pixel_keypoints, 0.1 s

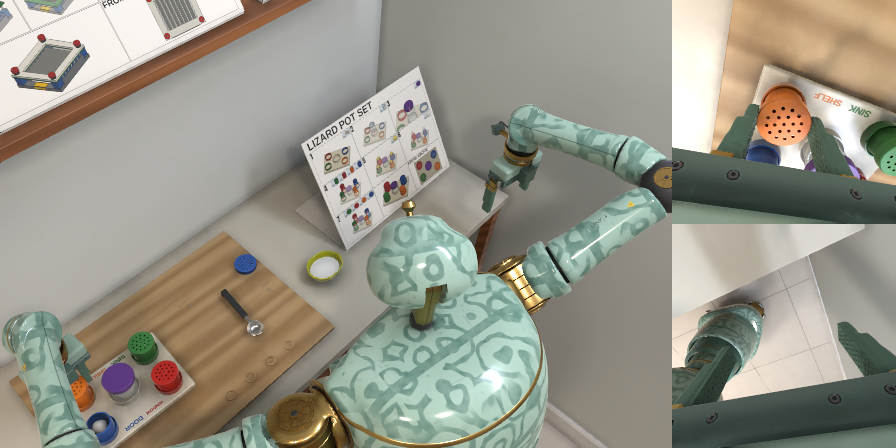R 390 -66 1380, 0 65 76, 81 -44 38, 110. L -522 324 1190, -1 64 77, 63 -59 50, 53. Base. Camera 1199, 0 -64 -77

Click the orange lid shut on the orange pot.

R680398500 L218702506252728504226762508
